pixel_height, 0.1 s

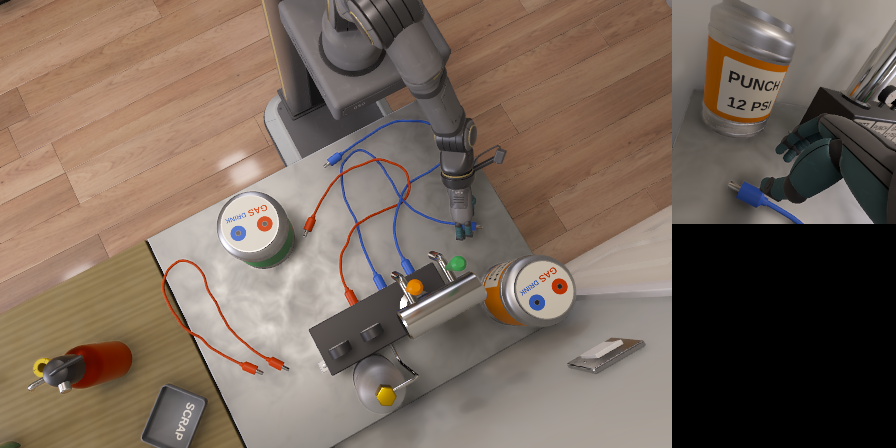R 282 1072 187, 38 91 -19, -21 -12 -97, 31, tips 13 18 104, 17 61 105, 3 61 105. Base. Camera 1146, 0 99 17, 100 0 0

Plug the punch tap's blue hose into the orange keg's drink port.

R467221050503490499501t500500500i500500500m500499500
